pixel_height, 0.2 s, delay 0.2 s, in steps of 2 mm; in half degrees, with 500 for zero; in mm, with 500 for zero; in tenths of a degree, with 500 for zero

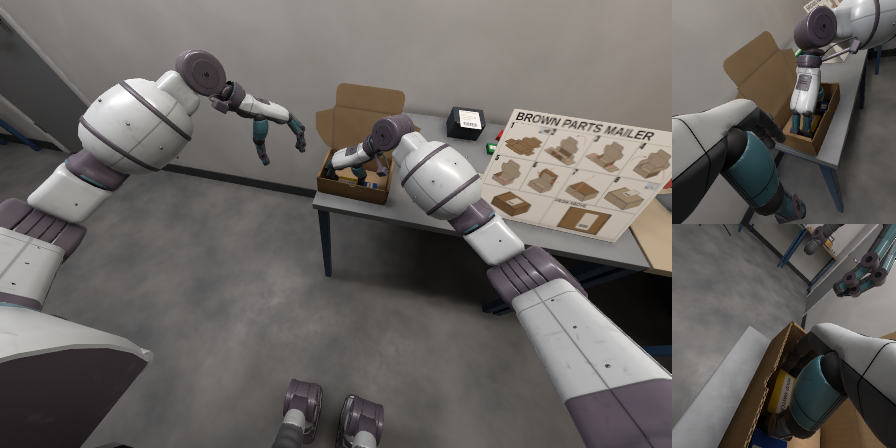R 34 575 543, 3 99 12, -96 -1 29, 64, tips 21 11 153, 30 95 154, 6 97 154. L -155 440 535, 9 99 -14, -85 1 -53, 91, tips 21 -2 153, 30 -114 155, 6 -113 154. Base. Camera 1380, 0 84 54, 100 0 0

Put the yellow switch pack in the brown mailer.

R347177413500500500503t500499500i500502500m500501500 L282151470500500500527t500515499i500485499m500484500 B500500500
